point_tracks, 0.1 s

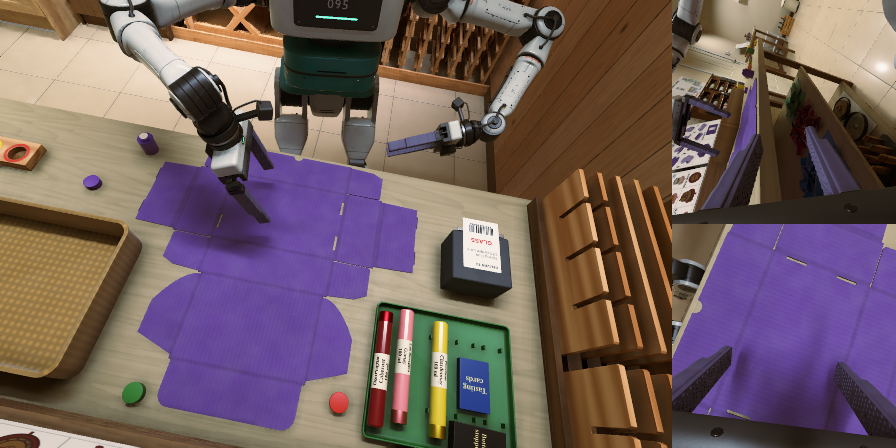R -152 -72 747, 23 47 85, 4 87 -49, 128. L 150 -199 930, -98 20 9, 9 0 100, 54. Base. Camera 1555, 8 -47 -88
0: (237.9, 153.0, 0.645)
1: (266.2, 162.1, 0.783)
2: (261.7, 219.0, 0.710)
10: (436.2, 138.4, 0.920)
11: (390.2, 151.1, 0.967)
12: (392.1, 145.0, 0.893)
base: (0.000, 0.000, 0.000)

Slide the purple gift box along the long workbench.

0: (238.5, 156.1, 0.645)
1: (268.4, 165.4, 0.783)
2: (260.9, 222.5, 0.709)
10: (435.1, 142.2, 0.931)
11: (389.5, 155.0, 0.976)
12: (391.8, 148.1, 0.902)
